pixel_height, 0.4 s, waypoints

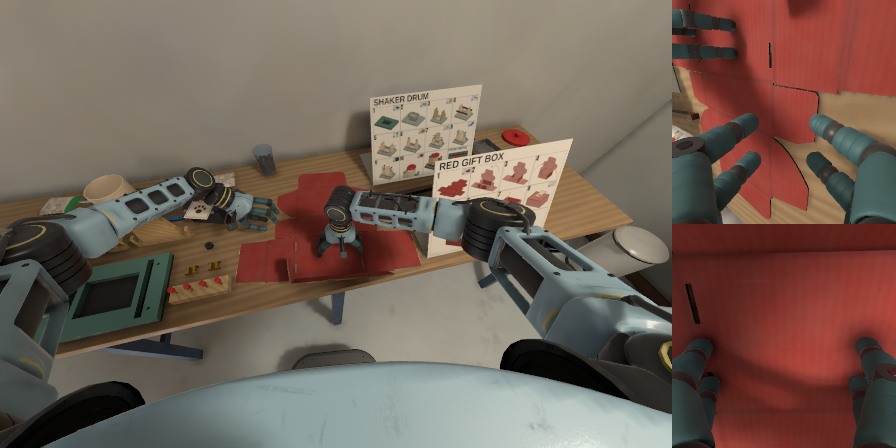R 12 635 336, 0 100 0, -100 0 -9, 112, tips 18 -66 131, 19 66 131, -19 66 131, -19 -66 131. L -211 582 407, 62 78 6, -78 62 -8, 40, tips 19 28 131, 19 -28 131, -19 -28 131, -19 28 131. Base. Head -5 56. Camera 650, 0 83 56, 100 0 0

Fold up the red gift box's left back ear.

R339249003499500500489t500506502i500492502m500494502r500505502 L270223043500500500500t500500499i500500500m500500500r500500500 B500500500
